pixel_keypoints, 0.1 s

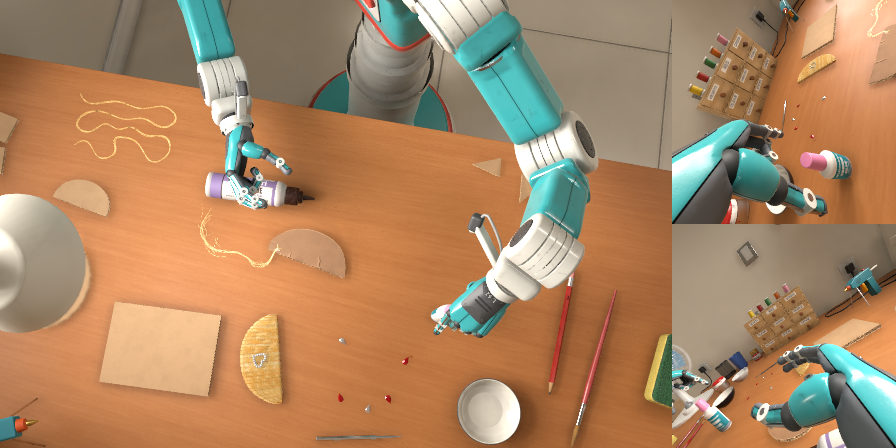R -81 -49 865, 81 57 -12, -58 80 -17, 42, tips 10 5 82, 15 57 83, 4 57 83, -6 26 44, -14 26 39. L 150 104 823, -1 20 98, 71 -69 15, 46, tips 10 7 81, 10 -68 82, 4 -29 49, -6 -26 43, -14 -25 39. Camera 1701, 0 -21 -98

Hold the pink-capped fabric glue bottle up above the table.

R363364500452411500421472500t500500500i500500499m500500500r500500500l500500500 L640614510632607507606646511t500485501i500512501m500500499r500499499l501500499
